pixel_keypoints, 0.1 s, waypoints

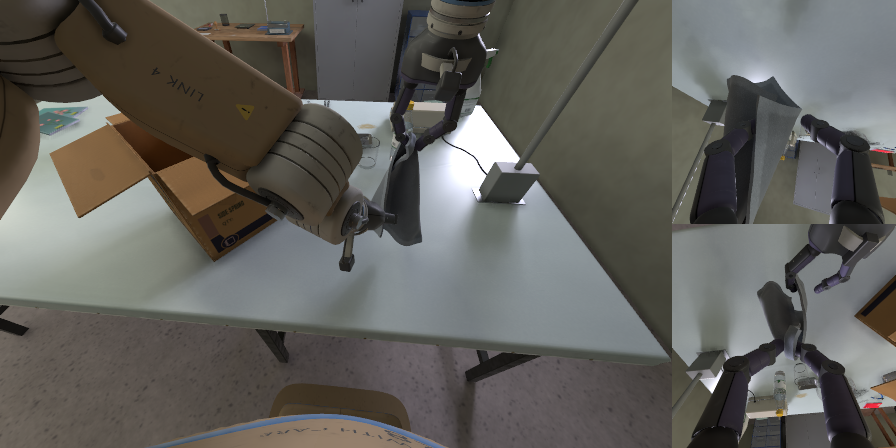R 129 -134 385, 1 54 84, -97 -20 14, 0, tips 0 -7 147, 0 10 148. L 68 -11 483, 34 4 94, -94 -8 35, 39, tips 0 28 146, 0 -28 147. Head 5 48. Camera 1294, 0 -67 -75

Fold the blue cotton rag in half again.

R607250499587376499571373500t500516492i500477489 L516484497522489494545492502t500495499i500505500
